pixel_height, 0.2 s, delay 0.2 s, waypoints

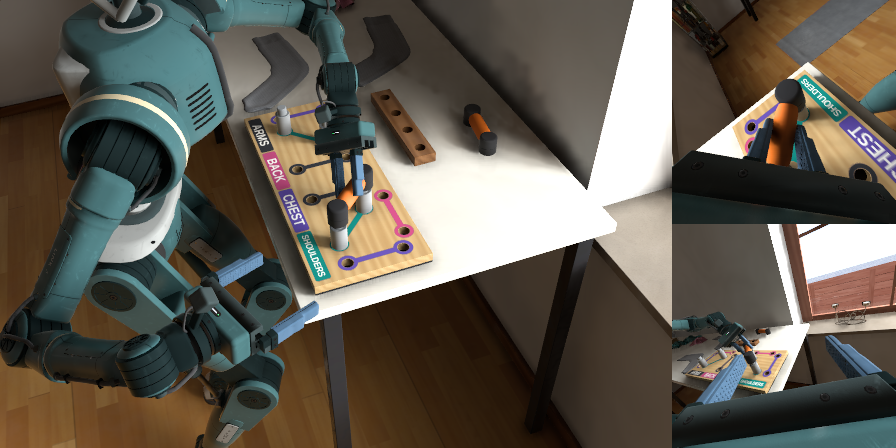R -117 728 646, 74 10 67, 67 5 -74, 110. L -26 867 997, 4 71 -71, -80 45 40, 30. Base. Camera 983, -4 69 72, 100 6 0

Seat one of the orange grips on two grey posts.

L348195103500499501471 B500500500
